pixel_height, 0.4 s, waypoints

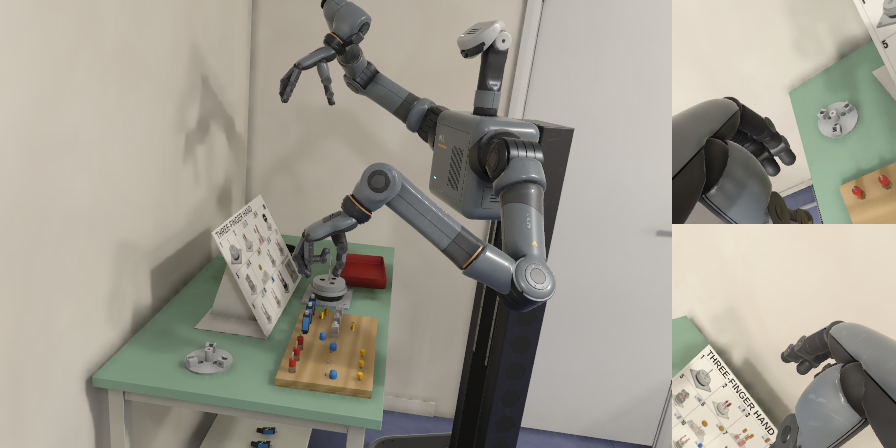R -63 92 1397, 0 100 0, -98 0 -18, 96, tips 17 -13 122, 29 106 123, 6 107 125, -18 107 121. L 1 404 1025, 1 100 1, 100 -1 6, 42, tips 17 -14 124, 26 -72 125, 6 -72 125, -13 -40 67. Base. Camera 679, 2 29 96, 100 -8 0

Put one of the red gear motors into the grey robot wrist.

L308299187500511500489t500492500i500502500m500502500r500500499
